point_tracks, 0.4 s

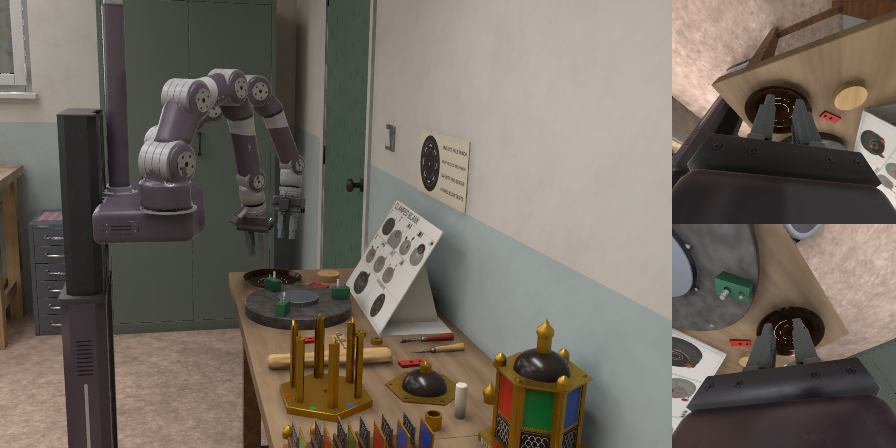R -225 80 2042, 4 91 40, -95 -9 29, 27. L -158 34 2262, -9 100 3, 95 9 -29, 27. Base. Camera 1470, 3 -98 -22
0: (253.2, 212.4, 1.994)
1: (264.1, 251.6, 2.035)
2: (249.2, 249.9, 2.049)
10: (288.6, 196.3, 2.258)
11: (292.3, 234.5, 2.255)
12: (278.6, 233.1, 2.269)
base: (0.000, 0.000, 0.000)

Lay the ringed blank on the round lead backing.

0: (253.7, 237.5, 2.011)
1: (264.6, 275.9, 2.052)
2: (249.7, 274.1, 2.066)
10: (289.2, 218.0, 2.269)
11: (292.9, 256.1, 2.265)
12: (279.2, 254.6, 2.279)
